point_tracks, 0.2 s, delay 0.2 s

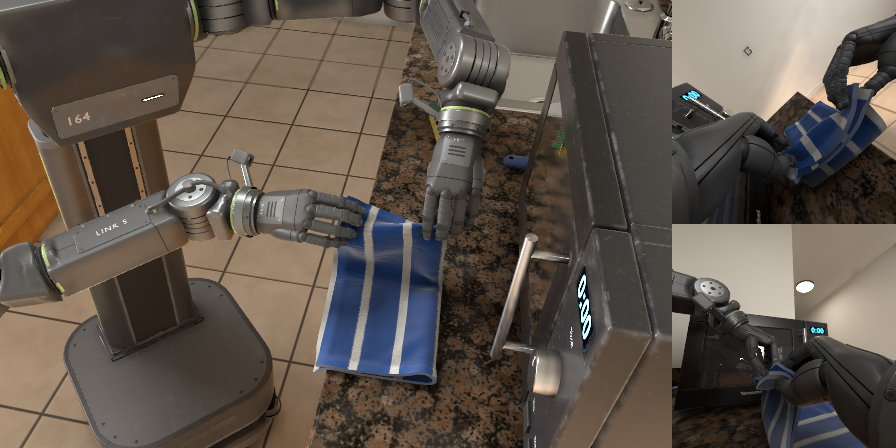R 20 -11 809, 91 18 38, 40 -9 -91, 0, tips 13 39 101, 18 50 106, 4 49 106, -11 43 102, -24 44 92. L 123 3 794, -6 83 56, 23 -53 82, 0, tips 15 -37 103, 19 -51 107, 3 -48 106, -11 -41 103, -24 -42 92. Camera 1545, 2 -74 -67
0: (260.9, 195.9, 0.764)
1: (347.0, 214.9, 0.819)
2: (353.6, 213.4, 0.800)
3: (0.013, 0.039, 0.101)
4: (0.018, 0.050, 0.106)
5: (0.004, 0.049, 0.106)
6: (-0.011, 0.043, 0.102)
7: (-0.024, 0.044, 0.092)
10: (448.1, 138.8, 0.727)
11: (433.9, 221.0, 0.802)
12: (432.3, 229.5, 0.786)
13: (0.015, -0.037, 0.103)
14: (0.019, -0.051, 0.107)
15: (0.003, -0.048, 0.106)
16: (-0.011, -0.041, 0.103)
17: (-0.024, -0.042, 0.092)

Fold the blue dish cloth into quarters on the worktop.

0: (248.0, 240.2, 0.735)
1: (339.7, 247.1, 0.790)
2: (345.9, 248.6, 0.771)
3: (0.019, 0.069, 0.080)
4: (0.016, 0.026, 0.094)
5: (0.004, 0.036, 0.099)
10: (445.0, 168.0, 0.707)
11: (430.0, 251.9, 0.779)
12: (427.8, 260.7, 0.762)
13: (0.019, -0.071, 0.079)
14: (0.016, -0.023, 0.093)
15: (0.004, -0.034, 0.099)
16: (-0.011, -0.040, 0.103)
